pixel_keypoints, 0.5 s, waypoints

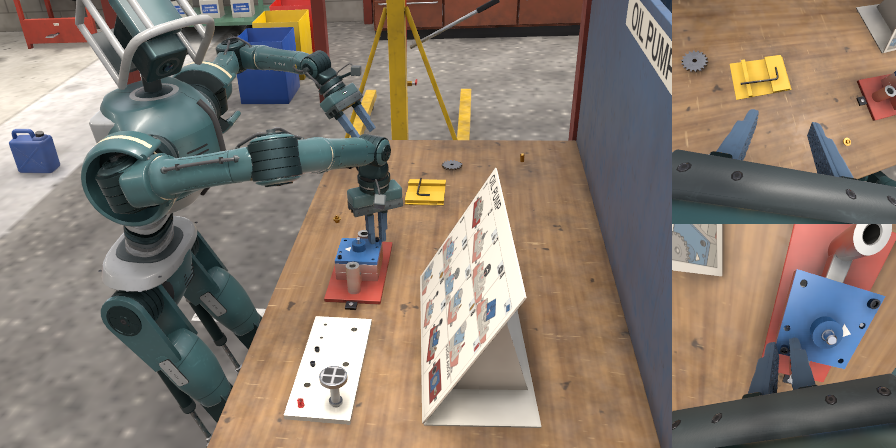R 91 27 1529, 8 86 50, -95 22 -23, 14. L 70 -240 1788, 58 81 5, -57 46 -68, 59. Base. Camera 1743, -8 -86 -51

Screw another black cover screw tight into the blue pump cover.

R537445500540510507539522493 L499304500 B500500500
